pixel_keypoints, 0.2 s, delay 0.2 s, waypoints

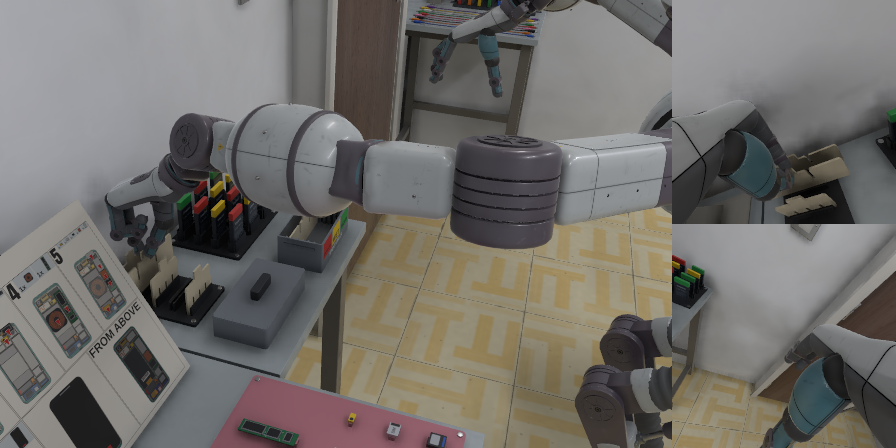R 279 -304 1442, -3 85 53, -83 -32 45, 119, tips 21 -14 152, 30 130 154, 6 130 155. L -321 38 1123, -11 84 54, 98 17 -6, 0, tips 22 -48 153, 25 -66 155, 9 -54 84. Base. Camera 738, 4 -85 -53

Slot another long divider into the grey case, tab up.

R636203500 L306366468t501493498i501508497m500500495 B500500500
